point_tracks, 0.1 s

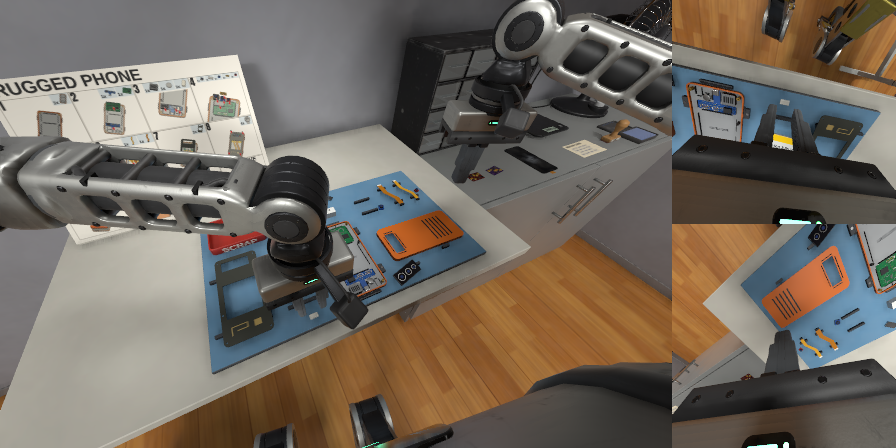R 223 -88 436, 0 68 74, -100 1 -1, 0. L -38 120 368, 0 68 74, -91 30 -27, 22. Base. Head -15 47. Camera 402, 0 -68 -74
0: (490.7, 104.8, 0.347)
1: (464.8, 173.9, 0.436)
2: (453.7, 174.0, 0.436)
10: (302.0, 256.9, 0.280)
11: (296.9, 307.6, 0.362)
12: (322.8, 296.9, 0.374)
base: (0.000, 0.000, 0.000)
head: (-0.260, 0.828)

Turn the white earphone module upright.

0: (490.8, 105.0, 0.347)
1: (464.9, 174.0, 0.436)
2: (453.7, 174.2, 0.436)
10: (295.0, 258.4, 0.275)
11: (298.4, 304.8, 0.364)
12: (321.5, 298.3, 0.368)
head: (-0.262, 0.828)
